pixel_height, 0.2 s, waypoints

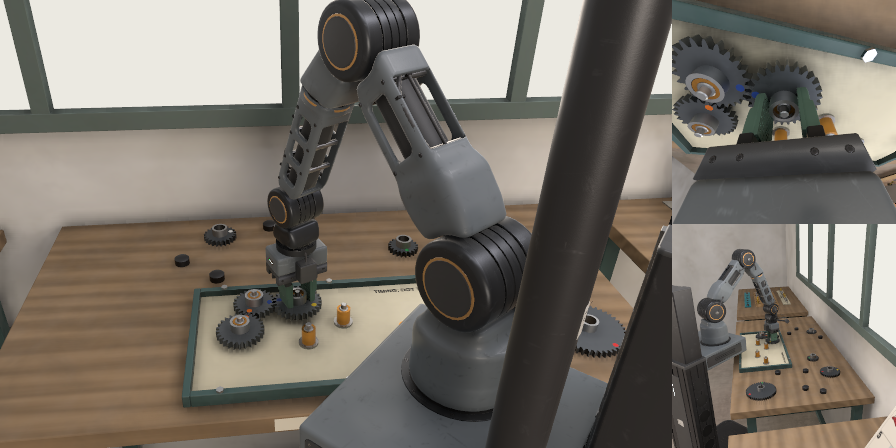R -56 662 872, 0 100 1, 87 -1 49, 32. Base. Camera 710, 1 51 86, 100 -2 0

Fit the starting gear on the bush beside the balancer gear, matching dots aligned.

R296296042500500500468 B500500500
